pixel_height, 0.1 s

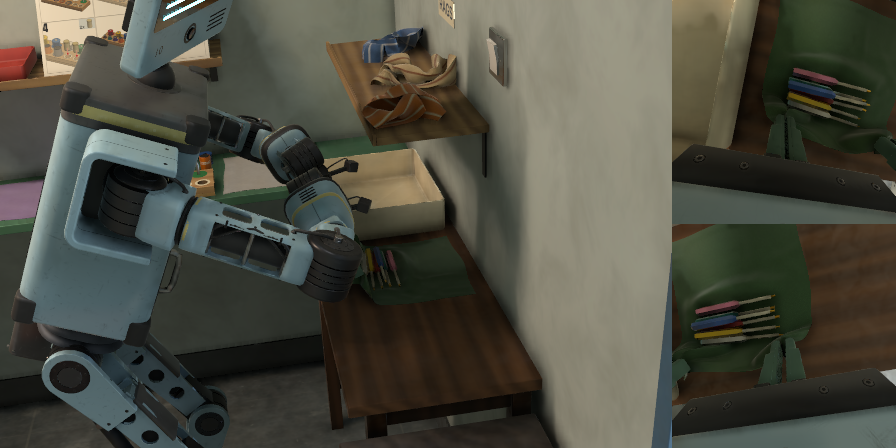R -29 931 1630, 39 92 6, 14 1 -99, 7. L -48 928 1784, 38 92 6, 13 1 -99, 2. Base. Camera 994, -3 45 89, 100 8 0

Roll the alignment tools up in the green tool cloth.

R365265067499500508501 L355230070499500507498 B500500500
